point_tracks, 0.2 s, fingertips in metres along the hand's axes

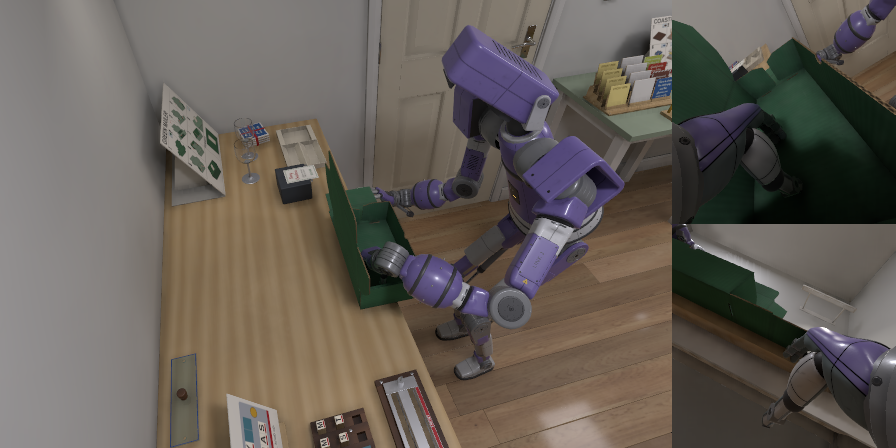R 105 -56 1600, -84 52 -16, -23 -60 -77, 90, tips 15 -6 125, 21 99 126, 4 99 125, -12 99 122. L 119 150 1258, 2 70 71, 35 67 -66, 66, tips 16 -5 124, 21 -86 125, 4 -86 125, -13 -88 122. Base. Camera 1820, -2 -70 -71
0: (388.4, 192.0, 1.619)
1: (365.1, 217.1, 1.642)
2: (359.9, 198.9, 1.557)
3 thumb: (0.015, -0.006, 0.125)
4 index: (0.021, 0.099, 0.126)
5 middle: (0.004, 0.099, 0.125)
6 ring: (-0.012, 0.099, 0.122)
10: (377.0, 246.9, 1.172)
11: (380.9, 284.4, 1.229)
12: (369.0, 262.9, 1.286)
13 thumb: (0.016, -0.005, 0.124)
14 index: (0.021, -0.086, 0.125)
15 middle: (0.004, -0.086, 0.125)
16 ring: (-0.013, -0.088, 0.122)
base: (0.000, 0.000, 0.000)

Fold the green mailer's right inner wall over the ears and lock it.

0: (388.2, 192.2, 1.619)
1: (364.9, 217.2, 1.642)
2: (359.6, 199.1, 1.558)
3 thumb: (0.015, -0.005, 0.124)
10: (377.1, 250.5, 1.180)
11: (380.2, 285.6, 1.242)
12: (370.4, 267.8, 1.289)
13 thumb: (0.015, -0.008, 0.124)
14 index: (0.021, -0.085, 0.125)
15 middle: (0.004, -0.086, 0.126)
16 ring: (-0.012, -0.088, 0.122)
